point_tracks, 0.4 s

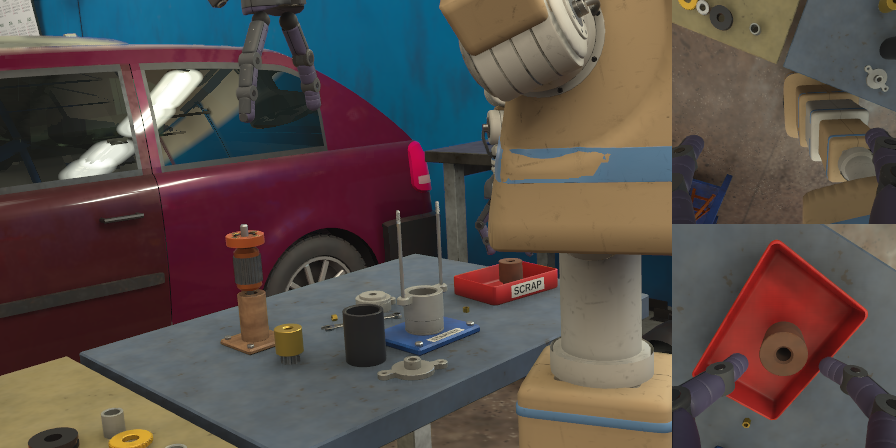R 337 47 1613, 7 98 19, 91 1 -41, 57, tips 0 -37 146, 0 36 146. L -59 -133 915, 7 98 19, 43 -20 88, 126, tips 0 75 146, 0 -74 147. Base. Camera 470, -7 -98 -19
0: (507.2, 185.8, 1.589)
1: (489.5, 246.5, 1.629)
2: (529.3, 247.6, 1.597)
3: (0.000, -0.037, 0.146)
4: (0.000, 0.036, 0.146)
10: (271.4, -10.7, 0.892)
11: (311.5, 97.4, 0.980)
12: (246.1, 107.7, 0.851)
13: (0.000, 0.075, 0.146)
14: (0.000, -0.074, 0.147)
base: (0.000, 0.000, 0.000)

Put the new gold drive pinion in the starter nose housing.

0: (506.8, 180.0, 1.588)
1: (489.2, 240.9, 1.627)
2: (529.1, 241.7, 1.595)
4: (0.000, 0.037, 0.147)
10: (271.3, -10.6, 0.892)
11: (311.4, 97.4, 0.980)
12: (246.0, 107.7, 0.851)
